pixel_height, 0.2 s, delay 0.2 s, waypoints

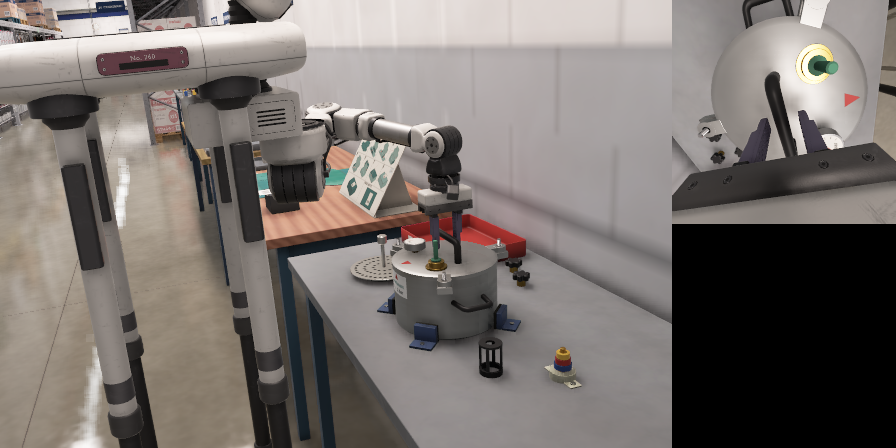R 208 473 1364, 0 100 0, -96 0 -28, 40. Base. Camera 660, -3 29 96, 100 9 0

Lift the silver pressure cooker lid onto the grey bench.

R445239188501500500460 B500500500
